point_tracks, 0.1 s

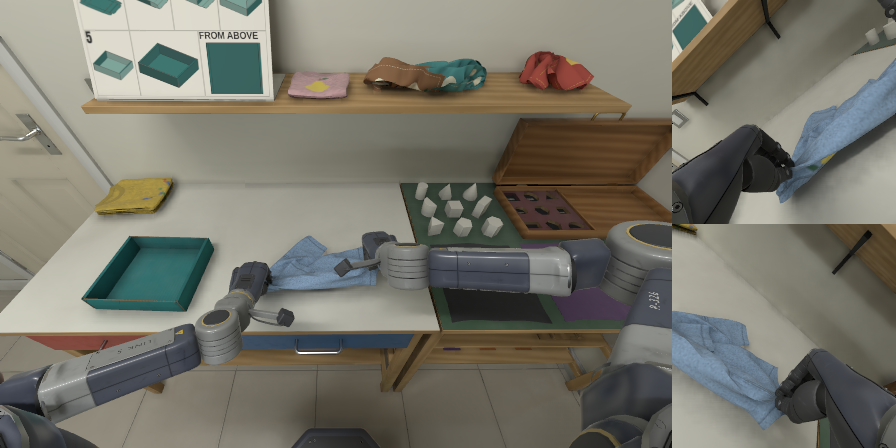R 82 98 661, -2 58 81, -14 -81 57, 0, tips 12 38 124, 17 48 125, 3 48 126, -13 47 122, -27 49 109. L -178 152 671, 0 36 93, 0 93 -36, 0, tips 14 -44 124, 22 -53 126, 3 -51 126, -12 -47 122, -28 -49 109. Base. Head 0 46. Camera 1446, 0 -70 -72
0: (374.4, 236.2, 0.563)
1: (368.3, 265.7, 0.655)
2: (366.7, 258.6, 0.667)
3: (0.012, 0.038, 0.124)
4: (0.017, 0.048, 0.125)
5: (0.003, 0.048, 0.126)
6: (-0.013, 0.047, 0.122)
7: (-0.027, 0.049, 0.109)
10: (251.2, 274.5, 0.559)
11: (264.8, 286.8, 0.667)
12: (265.5, 278.8, 0.674)
13: (0.014, -0.044, 0.124)
14: (0.022, -0.053, 0.126)
15: (0.003, -0.051, 0.126)
16: (-0.012, -0.047, 0.122)
17: (-0.028, -0.049, 0.109)
base: (0.000, 0.000, 0.000)
head: (-0.001, 0.799)

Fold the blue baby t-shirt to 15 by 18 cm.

0: (375.4, 230.5, 0.552)
1: (368.8, 259.9, 0.646)
2: (367.4, 252.6, 0.657)
3: (0.017, 0.060, 0.116)
4: (0.019, 0.036, 0.120)
5: (0.004, 0.042, 0.122)
10: (251.4, 265.2, 0.560)
11: (264.9, 279.4, 0.668)
12: (265.7, 271.5, 0.676)
13: (0.022, -0.085, 0.098)
14: (0.018, -0.028, 0.113)
15: (0.005, -0.037, 0.118)
17: (-0.028, -0.050, 0.109)
head: (-0.001, 0.797)
